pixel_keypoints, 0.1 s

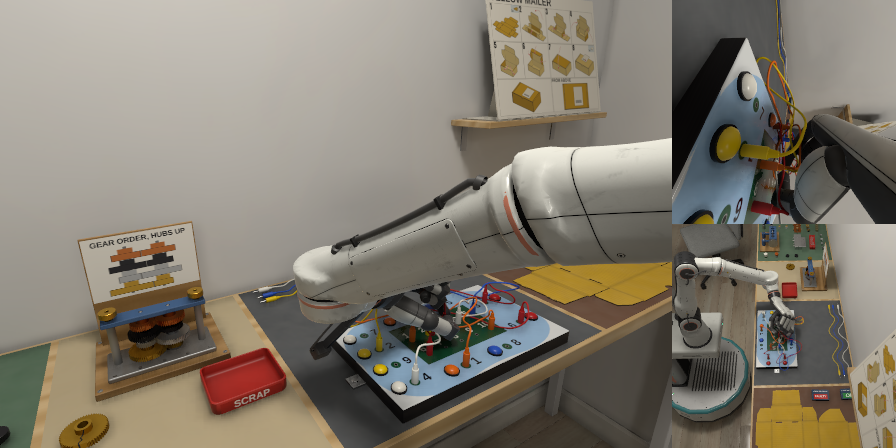R 199 161 691, 84 50 22, 2 -43 90, 0, tips 24 51 154, 26 83 156, 9 61 99, -14 57 87, -31 57 79. Base. Camera 419, -3 -95 -31

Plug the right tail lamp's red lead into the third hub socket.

R556588499614644495610630503t501496501i500504501m499500502r500501506l501499505 B500500500
